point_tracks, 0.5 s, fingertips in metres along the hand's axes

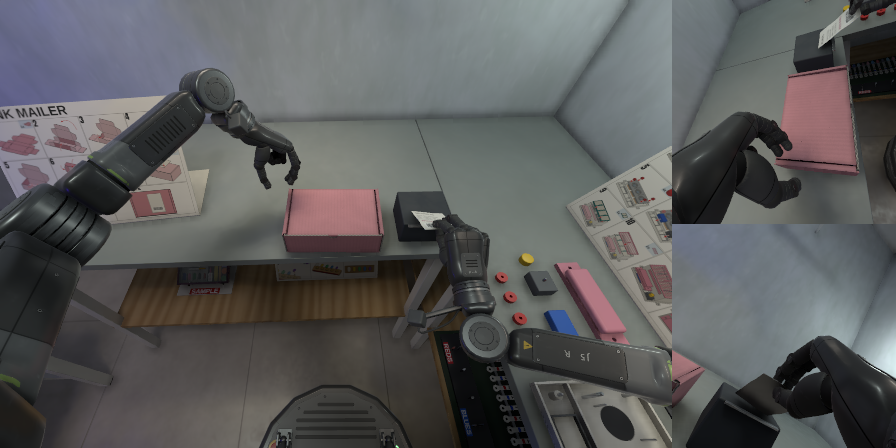R 216 9 588, -1 -41 91, 0 -91 -41, 0, tips 16 41 123, 23 53 125, 5 51 125, -10 41 57, -21 41 52. L -130 -98 643, -3 78 63, -86 30 -42, 36, tips 15 -21 125, 24 -72 125, 6 -72 125, -10 -40 66, -21 -39 60. Base. Head 0 50. Camera 1384, 0 -62 -79
0: (464.2, 257.1, 0.479)
1: (438.5, 231.6, 0.593)
2: (440.0, 222.9, 0.584)
3 thumb: (0.016, 0.041, 0.123)
4 index: (0.023, 0.053, 0.125)
5 middle: (0.005, 0.051, 0.125)
6 ring: (-0.010, 0.041, 0.057)
7 little: (-0.021, 0.041, 0.052)
10: (272.0, 127.2, 0.567)
11: (265.9, 182.6, 0.631)
12: (289.0, 176.7, 0.655)
13 thumb: (0.015, -0.021, 0.125)
14 index: (0.024, -0.072, 0.125)
15 middle: (0.006, -0.072, 0.125)
16 ring: (-0.010, -0.040, 0.066)
17 little: (-0.021, -0.039, 0.060)
base: (0.000, 0.000, 0.000)
head: (-0.002, 0.871)

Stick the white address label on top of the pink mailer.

0: (404.1, 229.4, 0.472)
1: (390.2, 209.2, 0.586)
2: (391.0, 200.0, 0.577)
3 thumb: (0.017, 0.054, 0.118)
4 index: (0.022, 0.046, 0.122)
5 middle: (0.005, 0.044, 0.121)
6 ring: (-0.010, 0.044, 0.056)
7 little: (-0.022, 0.042, 0.050)
10: (272.2, 127.2, 0.569)
11: (265.9, 182.4, 0.633)
12: (289.1, 176.6, 0.657)
16 ring: (-0.009, -0.040, 0.066)
17 little: (-0.021, -0.040, 0.060)
head: (-0.005, 0.870)
